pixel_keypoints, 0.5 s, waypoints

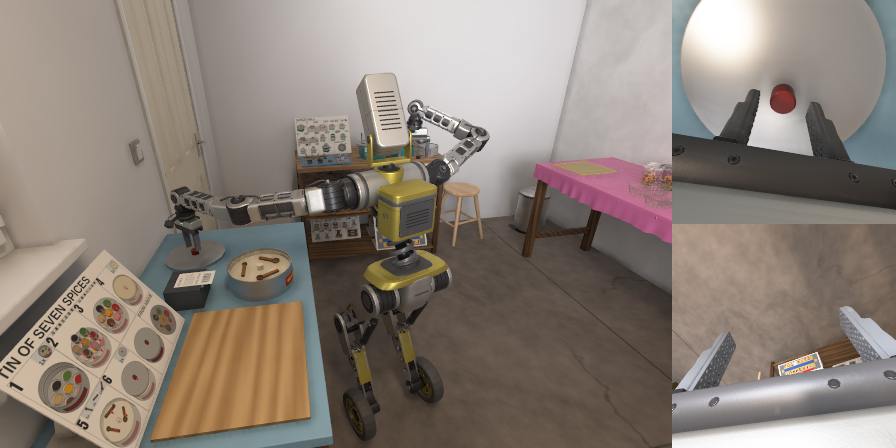R 352 -316 1618, 4 90 43, -100 0 8, 110. L -560 86 1386, 3 90 43, -82 -22 53, 50. Base. Camera 1508, -4 -90 -43

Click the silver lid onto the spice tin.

L352498507353535507364542507 B500500500
